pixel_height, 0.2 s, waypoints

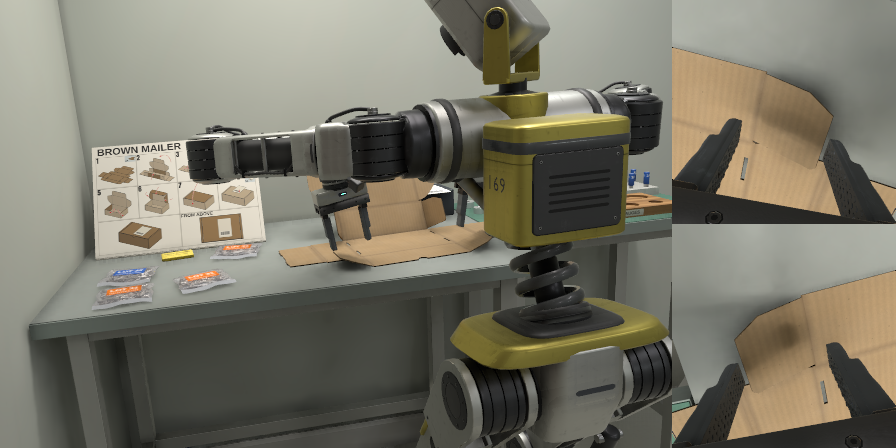R 299 330 1315, -15 99 -4, -95 -16 -27, 68. L 9 329 1231, 16 99 4, -95 16 -27, 68. Base. Camera 386, -2 23 97, 100 7 0

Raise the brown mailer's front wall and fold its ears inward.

R480225045492500530500 L345244045508500470500 B499500500
